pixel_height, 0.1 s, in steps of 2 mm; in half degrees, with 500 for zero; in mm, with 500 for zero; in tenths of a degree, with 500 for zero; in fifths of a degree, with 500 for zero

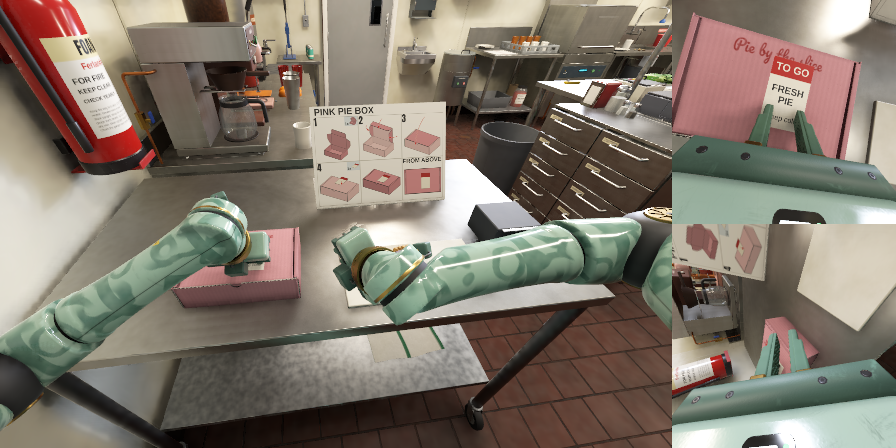R 14 372 352, -31 57 76, 47 79 -40, 14. L -183 424 386, -7 85 52, 99 1 13, 30. Base. Head -5 40. Camera 1408, 0 64 77, 100 0 0

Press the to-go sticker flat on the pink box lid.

R343254518500500500500 L249261489500500500500 B500500500
